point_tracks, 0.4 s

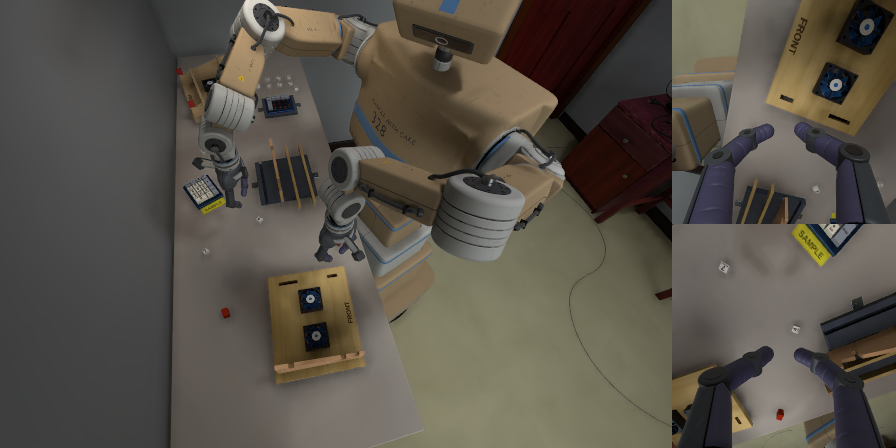R -258 -71 828, -6 48 87, 20 -85 49, 21, tips 0 -19 146, 0 18 147. L 0 73 755, -4 52 86, -82 47 -33, 21, tips 0 19 146, 0 -18 147. Base. Camera 841, 4 -52 -85
0: (229.1, 168.6, 0.723)
1: (237.3, 203.2, 0.818)
2: (242.5, 190.9, 0.838)
3: (0.000, -0.019, 0.146)
4: (0.000, 0.018, 0.147)
10: (337.4, 228.3, 0.652)
11: (328.1, 256.8, 0.748)
12: (341.7, 248.5, 0.762)
13: (0.000, 0.019, 0.146)
14: (0.000, -0.018, 0.147)
base: (0.000, 0.000, 0.000)

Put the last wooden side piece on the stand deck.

0: (228.0, 166.0, 0.727)
1: (236.2, 200.9, 0.822)
2: (241.5, 188.9, 0.842)
4: (0.000, 0.019, 0.146)
10: (335.7, 224.4, 0.655)
11: (326.7, 253.7, 0.751)
12: (340.4, 245.4, 0.764)
base: (-0.014, -0.080, -0.149)
